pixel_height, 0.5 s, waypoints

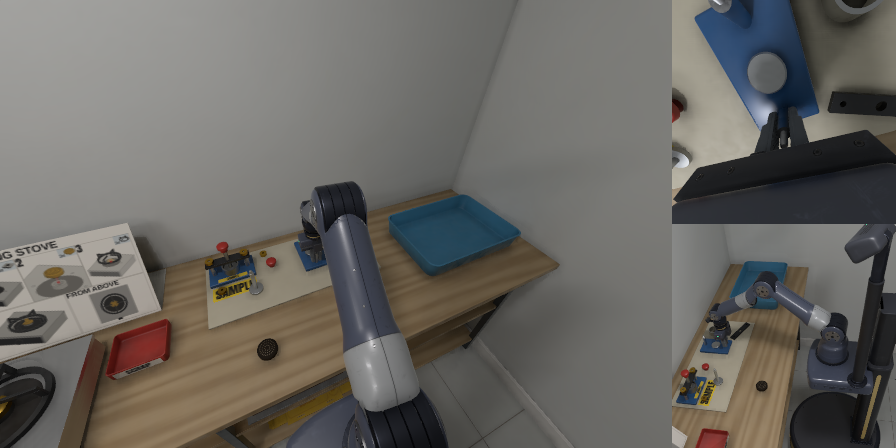R -74 713 642, 0 100 0, 94 0 34, 16. Base. Camera 759, 0 65 76, 100 0 0

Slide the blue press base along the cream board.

R316259047499500499492 B500500500
